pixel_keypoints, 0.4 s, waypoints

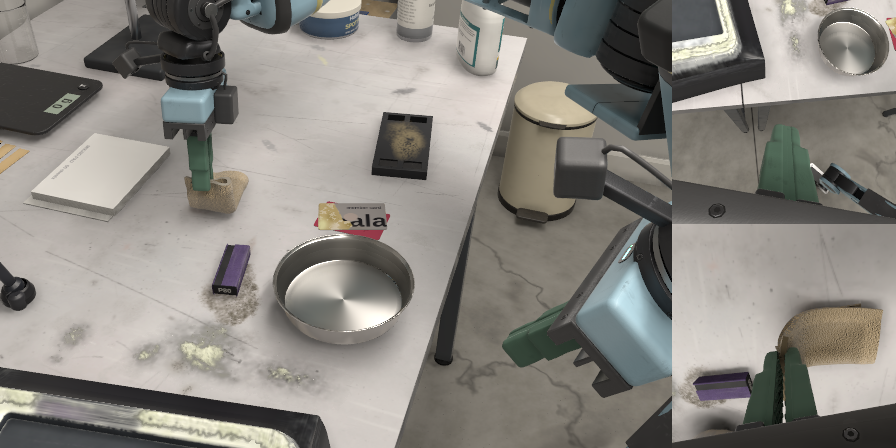R -160 -55 872, -2 86 51, 9 -50 86, 4. L 126 79 478, -46 42 78, 60 -50 62, 0. Camera 567, 1 -78 -63

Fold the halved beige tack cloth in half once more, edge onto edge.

R364258520368408516372398512 L838578501
